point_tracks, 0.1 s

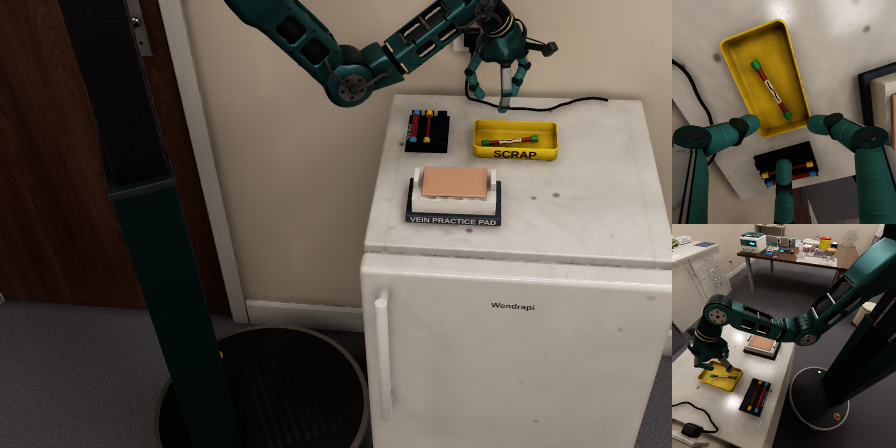R 322 -254 1567, 8 75 66, -84 41 -36, 56, tips 0 -37 153, 31 18 152, -31 18 152. Base. Camera 987, -7 -75 -66
0: (501.3, 40.2, 1.488)
1: (512.5, 88.2, 1.581)
2: (482.9, 101.6, 1.553)
3: (0.000, -0.037, 0.153)
4: (0.031, 0.018, 0.152)
5: (-0.031, 0.018, 0.152)
base: (0.000, 0.000, 0.000)

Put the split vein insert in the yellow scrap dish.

0: (491.2, 33.9, 1.472)
1: (507.2, 80.9, 1.569)
2: (467.8, 98.2, 1.533)
3: (0.000, -0.049, 0.153)
4: (0.042, 0.024, 0.152)
5: (-0.042, 0.024, 0.152)
base: (0.000, 0.000, -0.001)
